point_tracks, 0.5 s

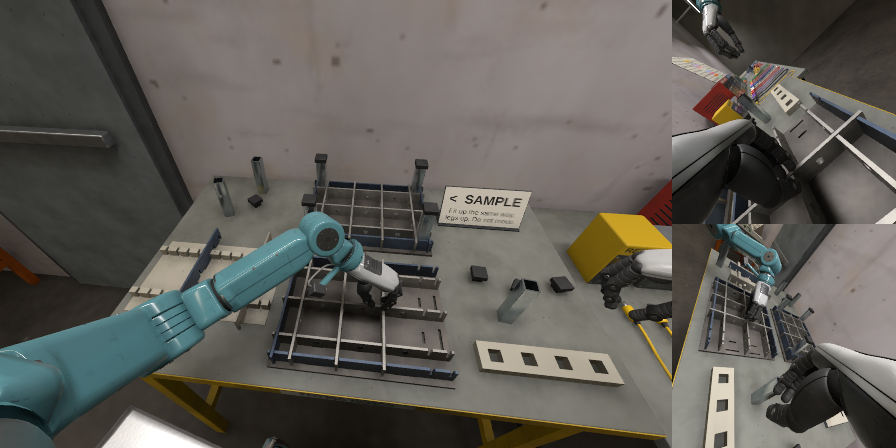R 434 123 421, 0 71 70, -66 -53 53, 13, tips 15 33 124, 21 61 125, 5 60 125. L 90 169 605, 8 72 69, -99 -1 13, 12, tips 16 -34 124, 22 -60 126, 4 -61 125. Base. Head 18 44. Camera 607, 0 -72 -70
0: (698.3, 254.5, 0.337)
1: (639.3, 313.3, 0.412)
2: (612.4, 298.2, 0.430)
3: (0.015, 0.033, 0.124)
4: (0.021, 0.061, 0.125)
5: (0.005, 0.060, 0.125)
10: (378.7, 267.5, 0.523)
11: (369.6, 301.5, 0.607)
12: (384.4, 302.2, 0.603)
13: (0.016, -0.034, 0.124)
14: (0.022, -0.060, 0.126)
15: (0.004, -0.061, 0.125)
base: (0.000, 0.000, 0.000)
head: (0.322, 0.769)

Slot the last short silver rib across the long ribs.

0: (698.4, 254.5, 0.337)
1: (639.2, 313.2, 0.412)
2: (612.6, 298.3, 0.430)
3: (0.015, 0.033, 0.125)
4: (0.020, 0.061, 0.125)
10: (366.5, 257.6, 0.515)
11: (358.9, 293.4, 0.600)
12: (374.0, 294.1, 0.596)
13: (0.016, -0.033, 0.124)
